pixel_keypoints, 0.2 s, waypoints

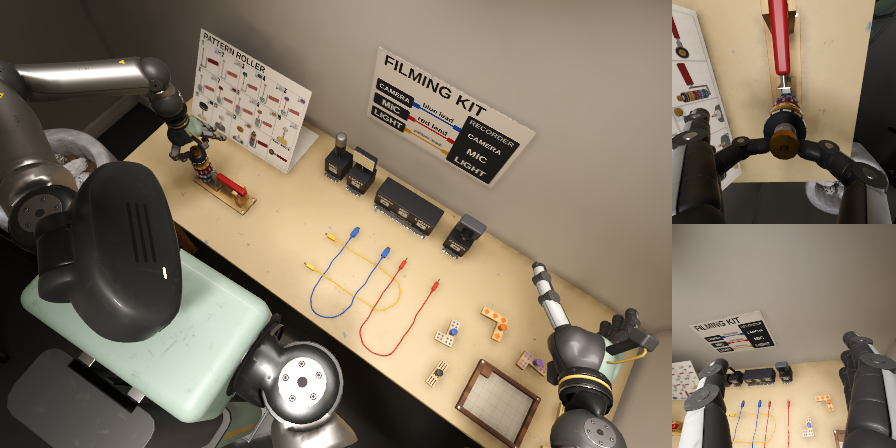R 378 115 641, 38 -60 70, 84 54 2, 126, tips 0 -75 145, 23 74 147, 0 74 147, -23 74 147. L -413 -213 1216, -1 36 93, -69 67 -27, 24, tips 0 22 128, 23 -87 141, 0 -20 130, -23 -87 141. Base. Camera 1217, 4 -39 -92

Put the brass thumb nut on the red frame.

R744706500702571500779647500 L346354500355394503365388497t500495498i500500500m500509496r500500500 B500500500
